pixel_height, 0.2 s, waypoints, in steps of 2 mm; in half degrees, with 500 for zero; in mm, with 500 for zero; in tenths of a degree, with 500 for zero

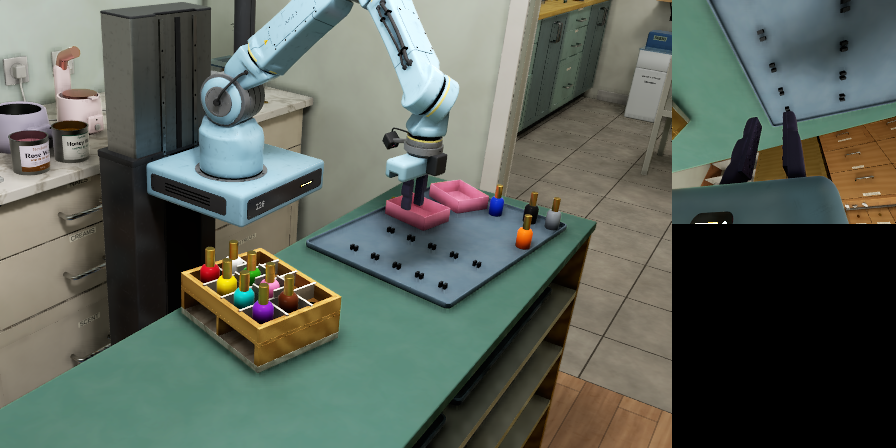R 185 495 1239, 0 100 -1, 69 0 73, 26. Base. Camera 1524, 3 41 91, 100 -7 0

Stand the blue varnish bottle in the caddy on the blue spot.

R430191513500489500500
